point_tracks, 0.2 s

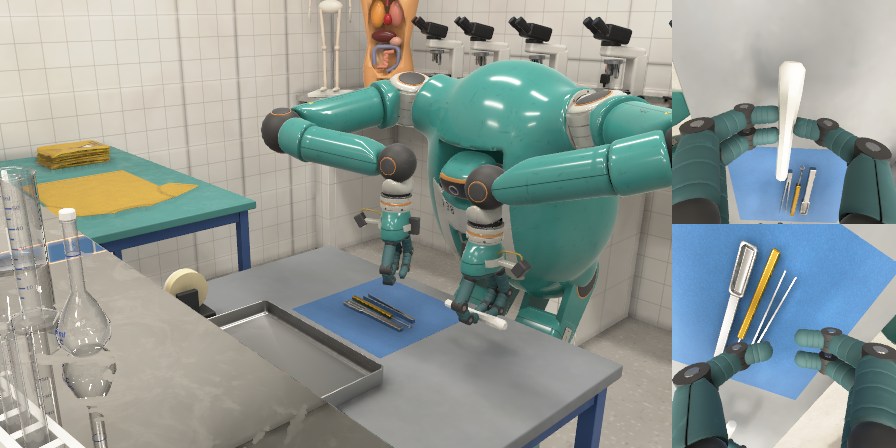R 114 111 1266, 0 95 31, 37 -29 89, 19, tips 0 -19 129, 12 17 130, -12 17 130. L 244 164 1102, 1 95 32, -77 21 -60, 10, tips 0 16 129, 12 -11 130, -12 -11 130. Base. Camera 556, -1 -95 -31
0: (394.7, 221.1, 1.229)
1: (390.3, 283.4, 1.249)
2: (396.1, 276.1, 1.283)
3: (0.000, -0.019, 0.129)
4: (0.012, 0.017, 0.130)
5: (-0.012, 0.017, 0.130)
10: (482.7, 253.6, 1.064)
11: (472.8, 322.1, 1.093)
12: (484.1, 316.7, 1.112)
13: (0.000, 0.016, 0.129)
14: (0.012, -0.011, 0.130)
15: (-0.012, -0.011, 0.130)
base: (0.000, 0.000, 0.000)

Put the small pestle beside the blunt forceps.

0: (387.2, 216.4, 1.262)
1: (385.9, 277.3, 1.280)
2: (386.5, 270.0, 1.317)
10: (463.8, 246.3, 1.094)
11: (456.7, 312.3, 1.126)
12: (464.1, 309.0, 1.138)
13: (0.000, 0.012, 0.127)
14: (0.012, -0.007, 0.128)
15: (-0.012, -0.008, 0.129)
